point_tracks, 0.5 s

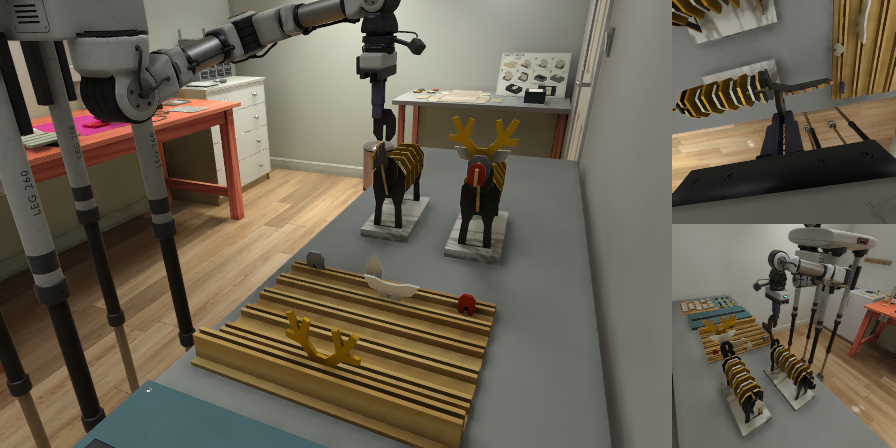R 90 -240 969, 2 91 41, -37 39 -84, 4. Base. Camera 493, -2 -91 -41
0: (378.2, 51.3, 0.920)
1: (378.7, 110.1, 0.979)
2: (375.4, 112.1, 0.959)
base: (0.000, 0.000, 0.000)

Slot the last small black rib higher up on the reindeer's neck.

0: (378.3, 54.4, 0.922)
1: (378.5, 113.0, 0.979)
2: (375.7, 114.7, 0.962)
